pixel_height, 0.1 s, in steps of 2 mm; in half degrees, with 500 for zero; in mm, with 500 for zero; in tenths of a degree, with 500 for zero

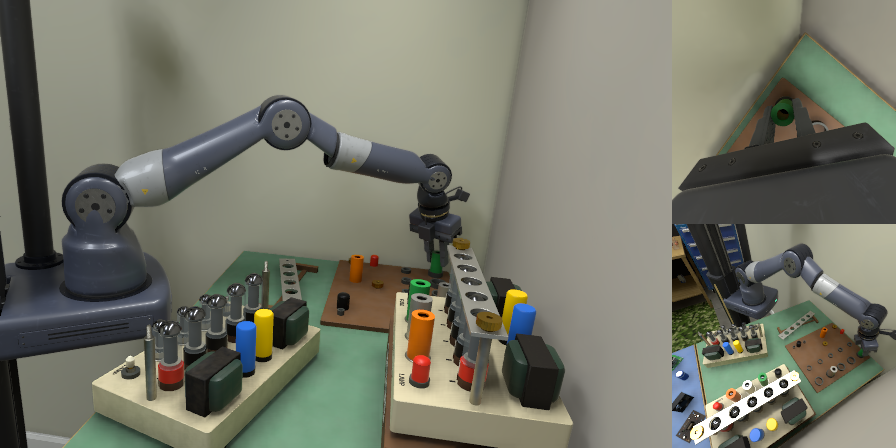R 270 401 1112, 23 94 24, 73 0 -68, 27. Base. Camera 1255, 2 29 96, 100 -7 0

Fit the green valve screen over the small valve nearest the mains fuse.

R437254431500500500474 B500500500
